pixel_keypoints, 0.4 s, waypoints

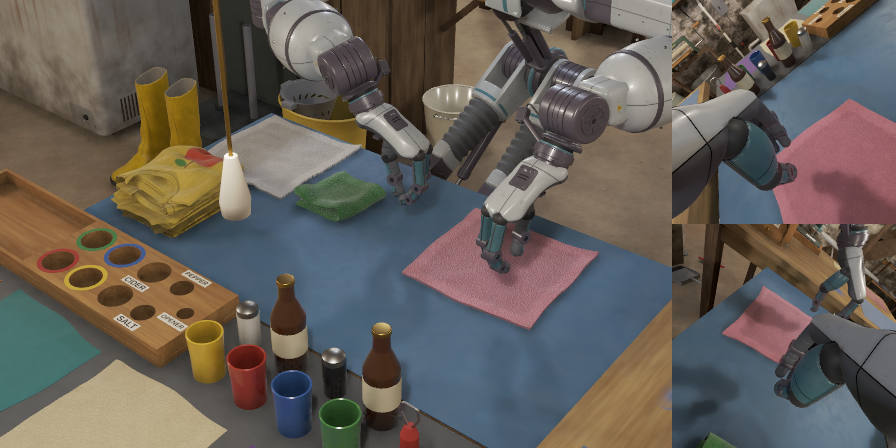R 126 -62 1760, 2 83 56, 75 35 -56, 4, tips 21 46 153, 30 70 155, 6 70 154. L 282 47 1582, 5 82 56, 75 -40 53, 28, tips 22 -34 154, 30 -82 155, 6 -82 154. Base. Camera 1805, -3 -83 -55

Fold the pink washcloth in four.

R609403482600486483613494481t500500500m500500500 L673450500677533499660549501t500500500i500500500m500500500 B500500500
